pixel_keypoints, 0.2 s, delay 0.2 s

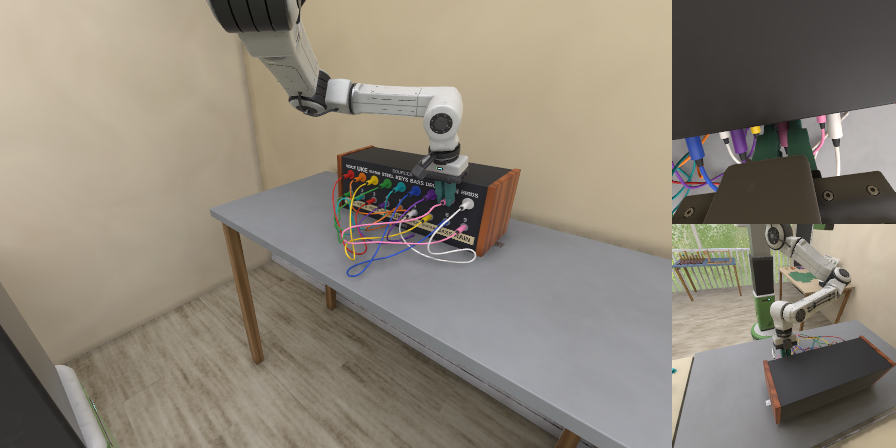R 286 -66 798, 25 74 62, 71 29 -64, 12. Base. Camera 1289, -3 -89 -45

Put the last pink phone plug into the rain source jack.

R607400502605458499612461508 B500500500
